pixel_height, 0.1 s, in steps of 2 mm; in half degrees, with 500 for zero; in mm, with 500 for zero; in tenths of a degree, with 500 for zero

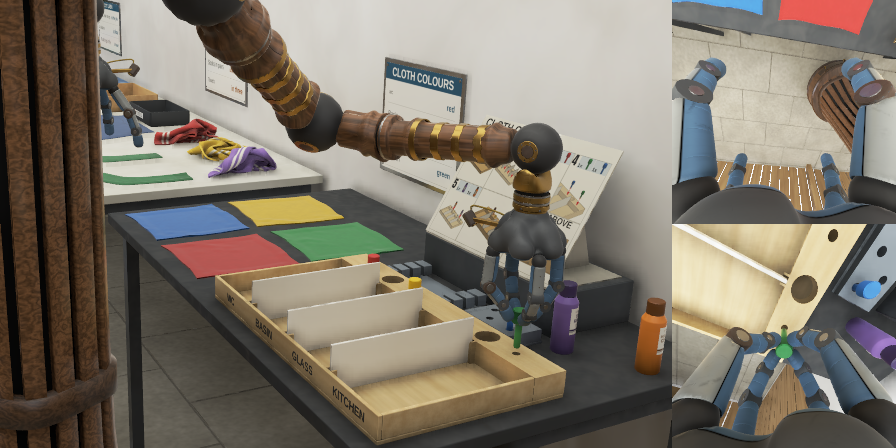R 333 573 1431, 0 100 0, 99 0 16, 20, tips 0 -19 178, 20 0 179, -1 20 179, -20 0 178. L -531 412 1982, 0 100 0, 99 0 -14, 195, tips 0 110 179, 110 0 179, 0 -110 179, -110 0 179. Base. Camera 1521, 1 29 96, 100 -3 0

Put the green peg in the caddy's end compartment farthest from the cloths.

R519313472500500500485t500515492i478500487m500478487r521501488 L089136555 B500500500
